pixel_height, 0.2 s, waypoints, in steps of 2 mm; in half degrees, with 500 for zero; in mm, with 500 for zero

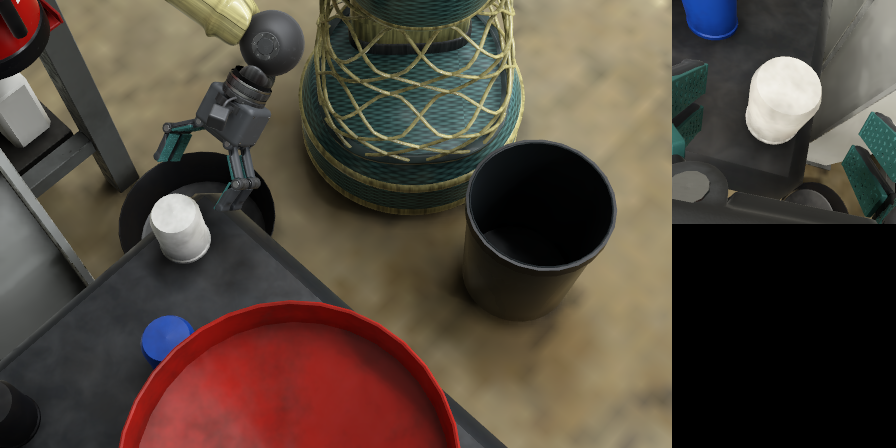R -238 1068 609, -52 64 -57, -74 0 67, 112. Camera 1945, -3 89 45, 100 4 0

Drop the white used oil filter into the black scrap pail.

R181215416500500500501
